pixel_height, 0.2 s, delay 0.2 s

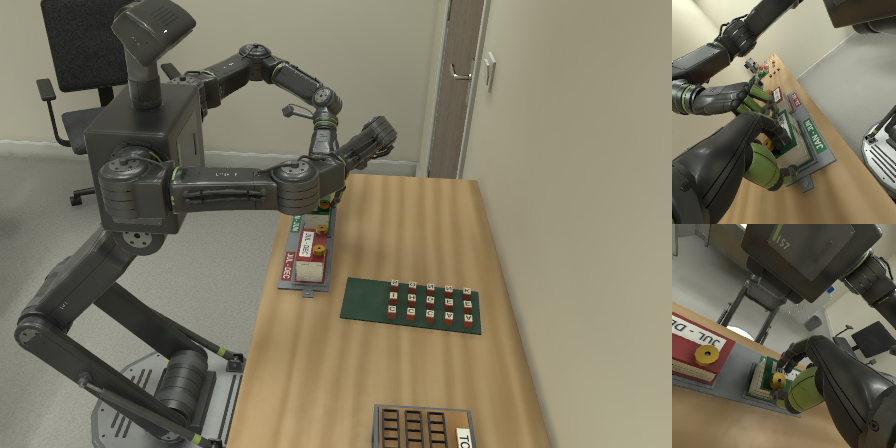R -4 787 1297, -8 100 1, -97 -8 23, 33, tips 15 22 125, 24 71 125, 6 70 125, -10 41 65, -21 39 60. L -25 804 1410, -2 96 -27, 4 27 96, 32, tips 16 -23 124, 24 -70 125, 6 -70 124, -10 -40 66, -22 -39 60. Base. Camera 880, 2 55 84, 100 -3 0

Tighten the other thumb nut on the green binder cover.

R324201089500503499488t500504500i500491500m500493500r500500500l500500500 L315185068502500500502t501500500i499499501m500497503r500500499l500500500 B500500500
